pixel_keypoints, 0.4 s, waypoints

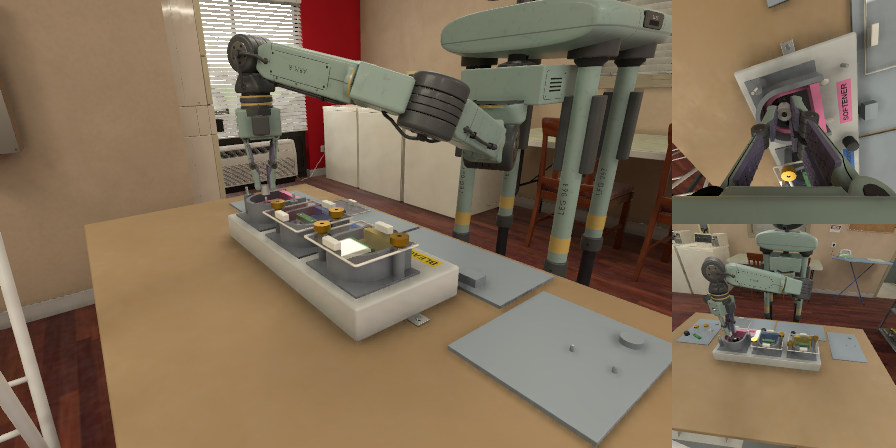R -153 -92 808, 3 94 34, 96 -13 26, 15. Base. Camera 309, -3 -94 -34

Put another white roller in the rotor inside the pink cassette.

R422356505422442506435440503 B500500500
